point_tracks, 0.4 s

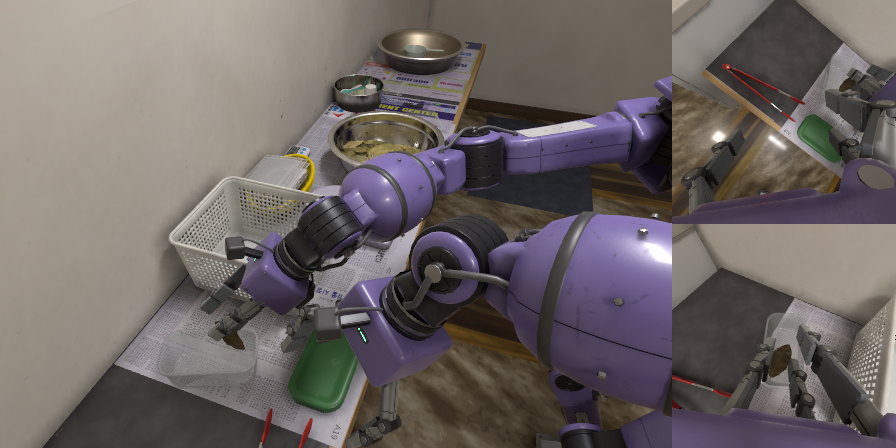R -177 152 728, -68 60 42, 4 -55 84, 27. L -6 194 547, -46 66 59, -45 -75 49, 115. Camera 722, -1 -76 -65
0: (270.2, 278.0, 0.677)
1: (218.8, 330.7, 0.708)
2: (226.0, 309.3, 0.747)
10: (382.7, 334.1, 0.476)
11: (306.0, 337.1, 0.580)
12: (356.6, 442.8, 0.514)

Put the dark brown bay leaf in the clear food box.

0: (259.9, 291.3, 0.699)
1: (210.0, 341.9, 0.729)
2: (217.0, 321.5, 0.766)
10: (382.8, 334.2, 0.476)
11: (306.1, 337.2, 0.580)
12: (356.6, 442.8, 0.514)
